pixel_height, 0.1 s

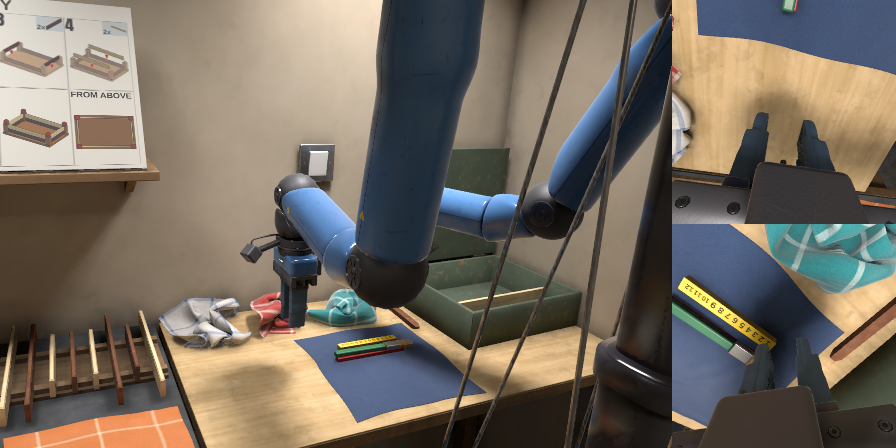R 130 460 1119, 1 100 1, 24 -2 97, 24. L -55 432 948, 0 100 0, 42 0 -91, 30. Base. Camera 549, 1 26 97, 100 -5 0

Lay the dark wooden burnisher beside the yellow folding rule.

R388296087501517500500 L292315117 B500500500
